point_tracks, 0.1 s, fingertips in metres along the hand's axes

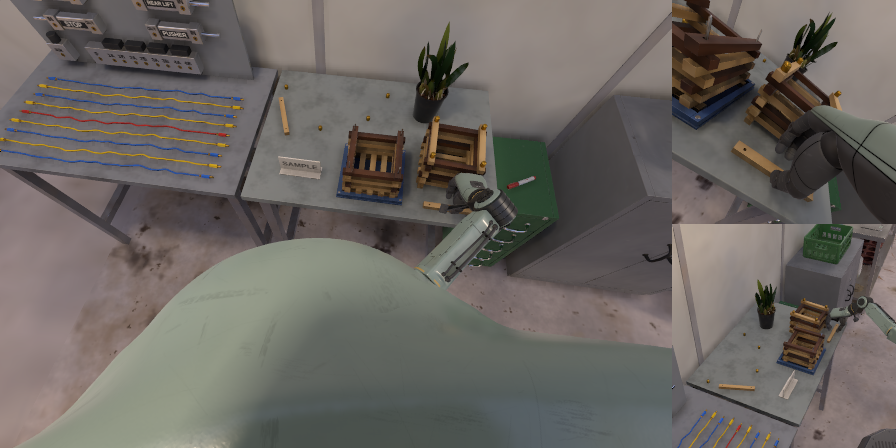R 359 -67 952, 1 36 93, 16 -92 35, 28, tips 20 33 148, 31 80 150, 8 80 150, -14 48 80. Base. Camera 878, 0 -44 -90
0: (467.1, 182.3, 0.840)
1: (451.9, 208.2, 0.943)
2: (452.4, 194.3, 0.960)
3 thumb: (0.020, 0.033, 0.148)
4 index: (0.031, 0.080, 0.150)
5 middle: (0.008, 0.080, 0.150)
6 ring: (-0.014, 0.048, 0.080)
base: (0.000, 0.000, 0.000)

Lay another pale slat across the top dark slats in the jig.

0: (464.5, 186.8, 0.860)
1: (449.9, 211.7, 0.963)
2: (450.4, 198.0, 0.980)
5 middle: (0.008, 0.080, 0.149)
